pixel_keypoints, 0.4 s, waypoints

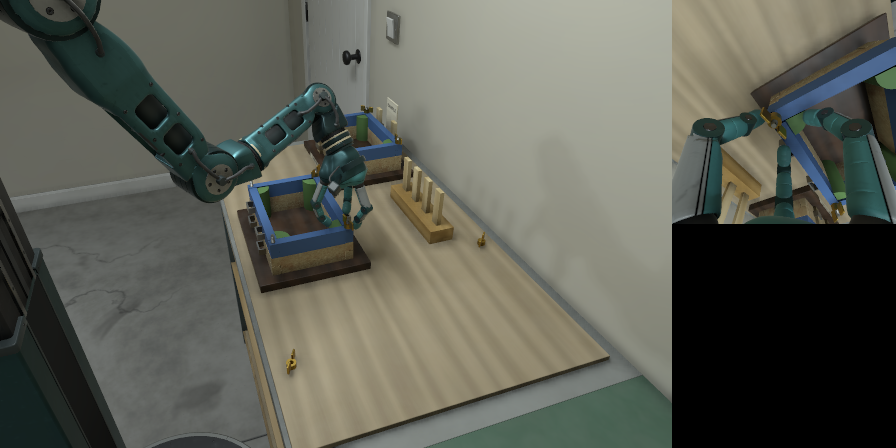R 16 -16 1051, 1 83 56, -75 -37 55, 52, tips 0 -34 152, 30 17 152, -30 17 152. Base. Camera 709, -2 -83 -56

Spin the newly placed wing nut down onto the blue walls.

R503405488517492486490472490t500498500i500500500m500500500 B500500500
